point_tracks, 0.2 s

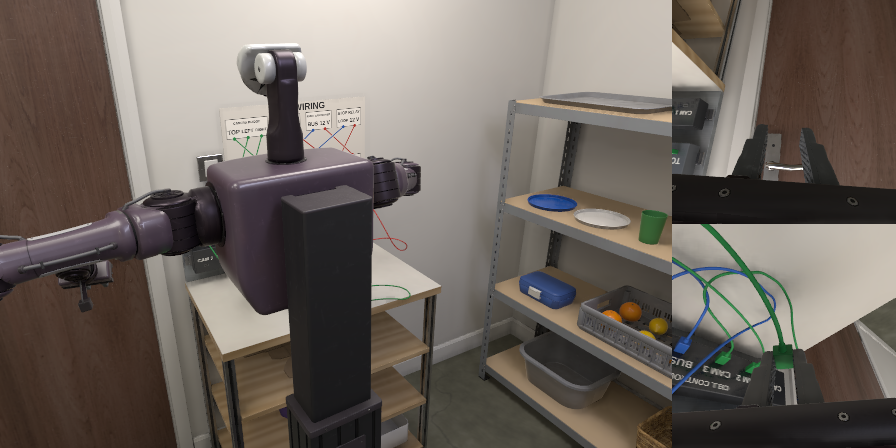R -233 88 1508, -50 75 44, -27 35 -90, 17. L -622 155 1238, -20 34 92, -96 13 -26, 31. Base. Camera 792, -2 -93 -36
0: (278.3, 222.3, 1.456)
1: (263.7, 248.4, 1.525)
2: (259.0, 253.1, 1.492)
10: (82.4, 271.1, 1.128)
11: (84.8, 284.1, 1.232)
12: (106.0, 281.1, 1.245)
base: (0.000, 0.000, 0.000)

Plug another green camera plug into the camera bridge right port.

0: (273.4, 218.9, 1.457)
1: (260.0, 245.0, 1.527)
2: (256.5, 247.4, 1.510)
10: (82.4, 271.0, 1.128)
11: (84.8, 284.1, 1.231)
12: (106.0, 281.0, 1.245)
